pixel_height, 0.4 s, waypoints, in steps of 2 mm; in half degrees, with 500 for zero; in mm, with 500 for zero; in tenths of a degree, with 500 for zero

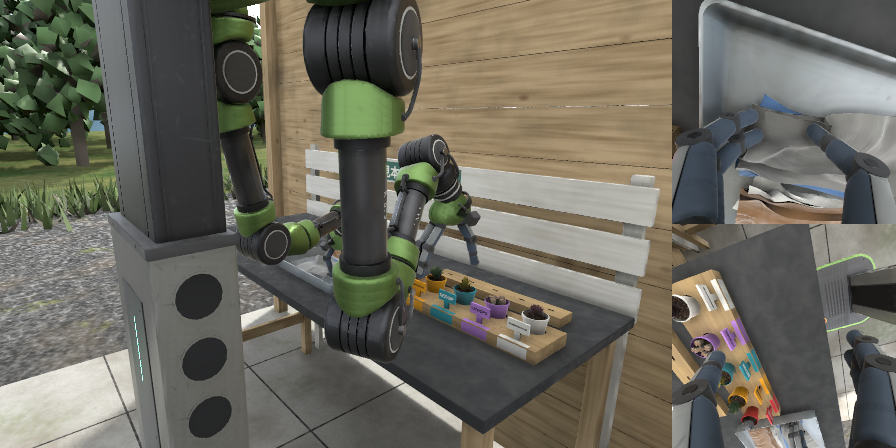R 228 307 853, 0 100 0, -90 0 -43, 126, tips 0 -75 145, 12 74 146, -12 74 146. L 8 496 1284, 0 100 0, -73 0 69, 49, tips 0 33 145, 12 -36 147, -12 -30 146. Base. Camera 1320, 0 25 97, 100 1 0

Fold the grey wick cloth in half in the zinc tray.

R446263506t500500500i500500500m500500500 L339274411500500500463t500479495i500518497m500514498 B500500500
